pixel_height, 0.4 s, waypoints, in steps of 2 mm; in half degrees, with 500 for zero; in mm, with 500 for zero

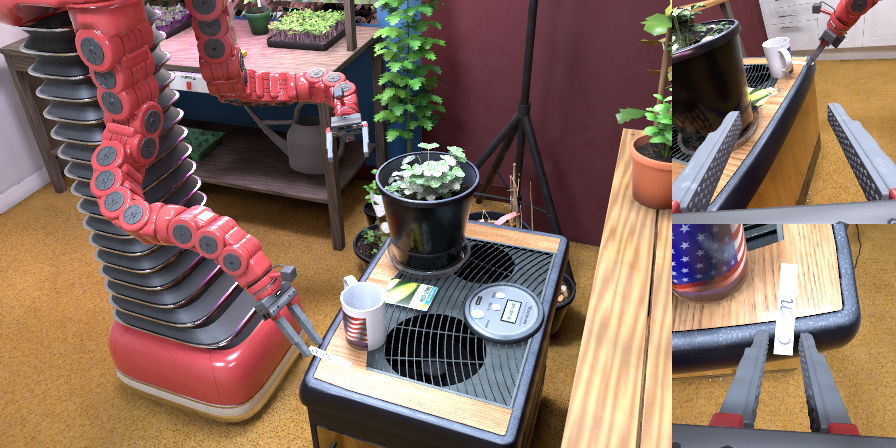R -126 925 947, 54 76 -36, -55 0 -84, 28. L -30 761 1451, 0 23 -97, -99 10 3, 80. Camera 1499, -4 56 83, 100 8 0

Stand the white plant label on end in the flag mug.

R310344286500500500487 L347153369500500500500
